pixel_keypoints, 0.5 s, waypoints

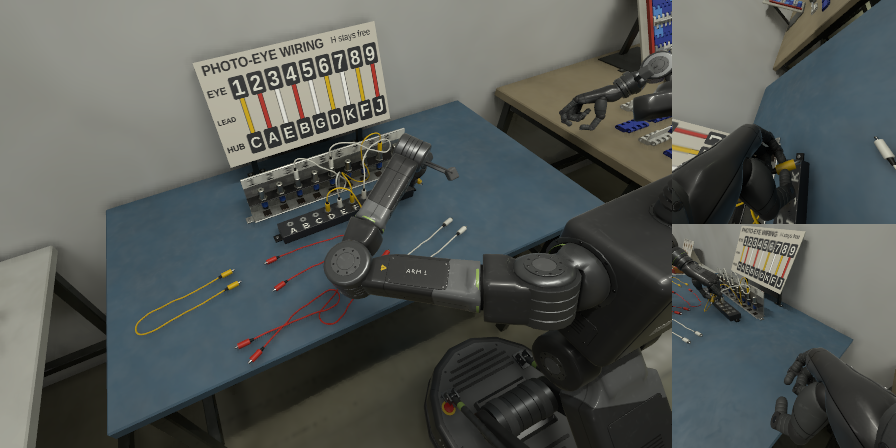R 697 -277 1038, -24 88 42, -78 -43 45, 9, tips 17 30 107, 18 64 107, 7 44 74, -10 40 66, -21 39 60. L 225 -126 1012, -6 53 85, -51 71 -48, 2, tips 18 -35 106, 19 -58 108, 7 -45 63, -10 -42 56, -22 -42 51. Base. Camera 785, -6 -67 -74

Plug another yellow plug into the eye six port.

R757295500742361498728355502t500499500i500500500m500500500r500500500l499500500 L558385486535403501538398494t502491496i501510494m500500500r500500500l501501500 B500500500
